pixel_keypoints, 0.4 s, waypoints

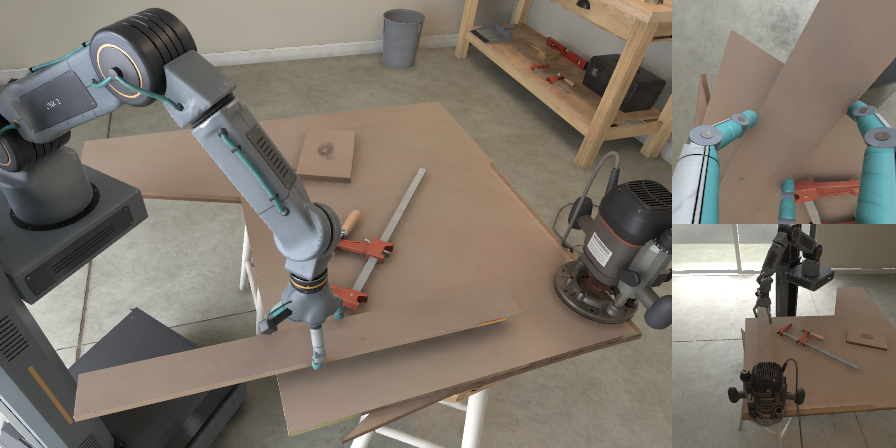R -45 209 844, -1 79 61, -28 -59 75, 118, tips 0 -43 150, 66 45 146, -65 44 146. Camera 1553, 3 -74 -67

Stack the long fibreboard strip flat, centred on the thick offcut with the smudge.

R476479638490578645466523612t500532489i491480504m509479504
